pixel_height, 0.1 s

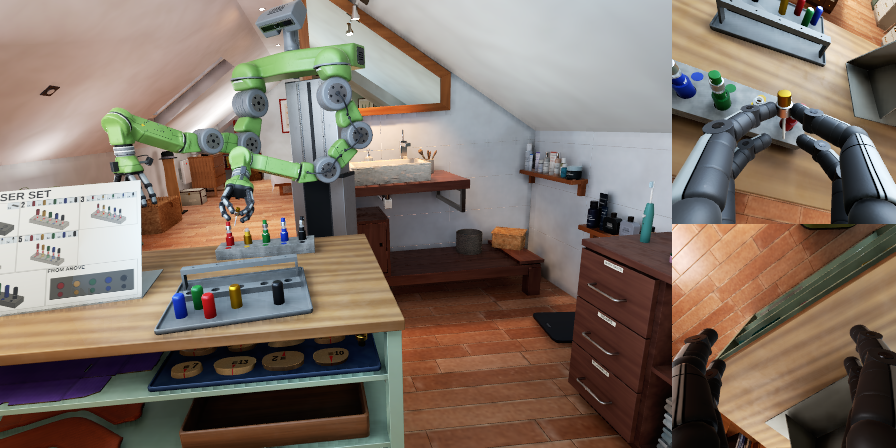R -686 200 1235, 0 100 0, 88 0 -48, 126, tips 18 -74 147, 18 74 147, -18 74 147, -18 -74 147. L -332 252 1159, 3 62 -78, -93 -27 -25, 11, tips 18 13 146, 18 -14 148, -18 -21 147, -18 22 147. Base. Camera 369, -2 25 97, 100 7 0

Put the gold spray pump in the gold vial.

R134200169 L239210130477504479489t500489495i500513495m500500500r500500500 B500500500
